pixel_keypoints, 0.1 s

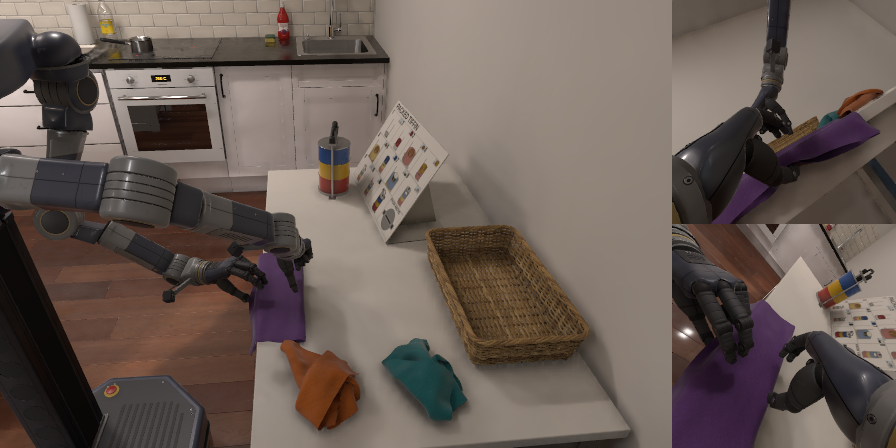R -99 126 1105, 16 81 56, -8 -56 83, 58, tips 15 10 124, 24 83 126, 6 84 125, -10 41 66, -21 39 59. L -194 164 1115, 84 54 -3, -40 67 62, 54, tips 15 -14 124, 24 -82 125, 6 -84 125, -10 -40 65, -21 -39 59. Base. Camera 1604, 0 -83 -55

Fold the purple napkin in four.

R446517500t500501500i500500500m500500500r500500500l500500500 L377556496414608497423586500t500498500i500505500m500504500r500500501l500500501 B500500500
